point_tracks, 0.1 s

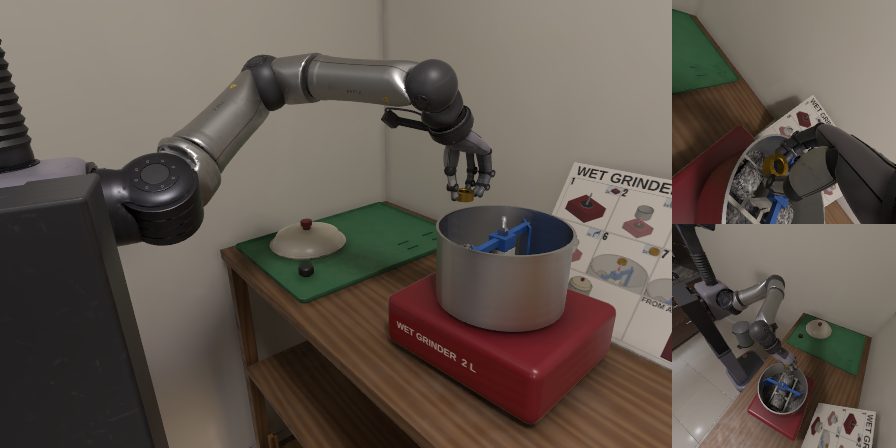R 208 -54 757, 5 92 38, 79 -27 55, 26, tips 12 20 104, 17 58 105, 3 59 105, -11 53 102. Base. Camera 532, -6 -92 -38
0: (465.9, 115.8, 0.711)
1: (452.7, 193.1, 0.744)
2: (470.7, 186.6, 0.769)
3: (0.012, 0.020, 0.104)
4: (0.017, 0.058, 0.105)
5: (0.003, 0.059, 0.105)
6: (-0.011, 0.053, 0.102)
base: (0.000, 0.000, 0.000)

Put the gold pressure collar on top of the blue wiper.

0: (501.0, 119.4, 0.678)
1: (488.6, 198.9, 0.715)
2: (501.6, 194.2, 0.731)
3: (0.012, 0.026, 0.103)
4: (0.017, 0.054, 0.104)
5: (0.003, 0.056, 0.104)
6: (-0.011, 0.053, 0.103)
